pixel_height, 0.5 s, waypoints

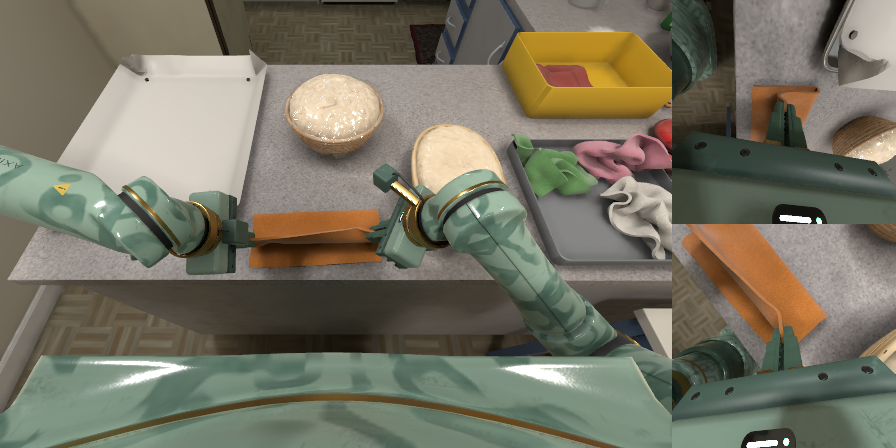R 69 439 232, -39 86 33, 43 -15 89, 3. L -154 440 222, 19 91 36, -3 -37 93, 3. Base. Head 0 60. Camera 498, 0 87 50, 100 0 0

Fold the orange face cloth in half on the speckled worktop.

R373245032504500499497 L249250031504500500497 B500500500
